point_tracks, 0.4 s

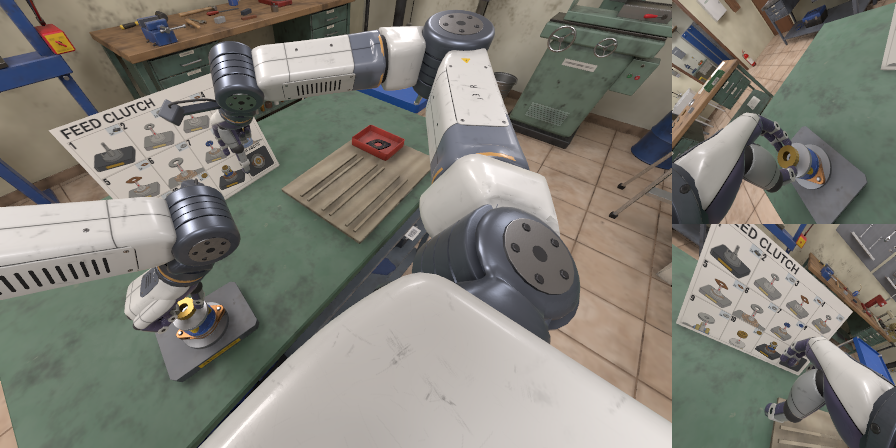R -222 -149 573, 0 62 78, -62 -62 49, 69, tips 15 5 124, 24 89 126, 6 89 125, -10 40 66, -22 39 60. L -259 141 430, -1 62 78, 94 -27 23, 29, tips 14 -24 124, 24 -68 125, 6 -68 125, -10 -42 56, -22 -42 51. Base. Camera 549, 0 -62 -78
0: (216.9, 104.2, 0.479)
1: (245.0, 166.9, 0.551)
2: (228.0, 147.5, 0.594)
3: (0.015, 0.005, 0.124)
4: (0.024, 0.089, 0.126)
5: (0.006, 0.089, 0.125)
6: (-0.010, 0.040, 0.066)
7: (-0.022, 0.039, 0.060)
10: (139.8, 272.9, 0.337)
11: (197.0, 301.5, 0.436)
12: (166.2, 311.4, 0.425)
13: (0.014, -0.024, 0.124)
14: (0.024, -0.068, 0.125)
15: (0.006, -0.068, 0.125)
16: (-0.010, -0.042, 0.056)
17: (-0.022, -0.042, 0.051)
base: (0.000, 0.000, 0.000)

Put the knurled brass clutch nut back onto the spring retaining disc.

0: (216.8, 104.1, 0.478)
1: (244.9, 166.9, 0.551)
2: (227.8, 147.4, 0.594)
3: (0.015, 0.004, 0.124)
5: (0.006, 0.090, 0.125)
7: (-0.021, 0.039, 0.059)
10: (140.2, 272.9, 0.339)
11: (192.8, 302.8, 0.436)
12: (171.6, 309.7, 0.429)
13: (0.016, -0.041, 0.120)
14: (0.022, -0.060, 0.123)
15: (0.006, -0.060, 0.122)
16: (-0.010, -0.043, 0.056)
17: (-0.021, -0.041, 0.052)
